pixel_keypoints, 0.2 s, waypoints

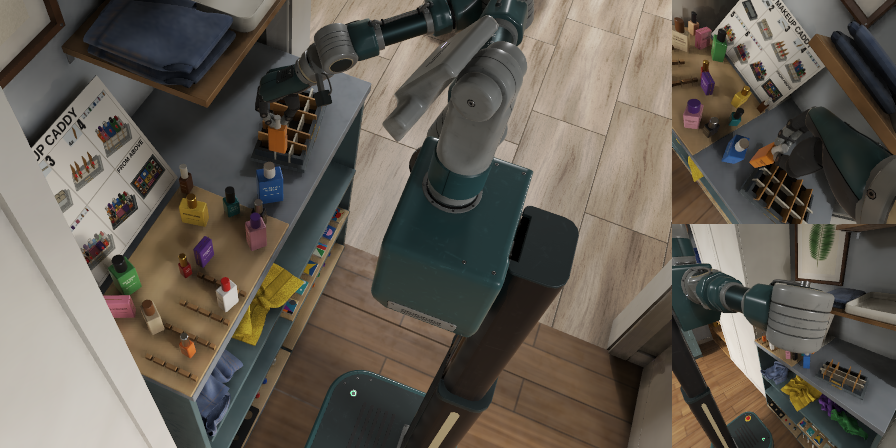R -121 -216 1437, -9 52 85, -100 -6 -6, 7, tips 15 35 124, 23 57 125, 7 56 125, -10 42 56, -22 42 51. Base. Camera 1321, 6 -54 -84

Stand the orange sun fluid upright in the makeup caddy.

R438272534441331531432331532t502515495i498492497m499493497r500500501l501499501 B500500500
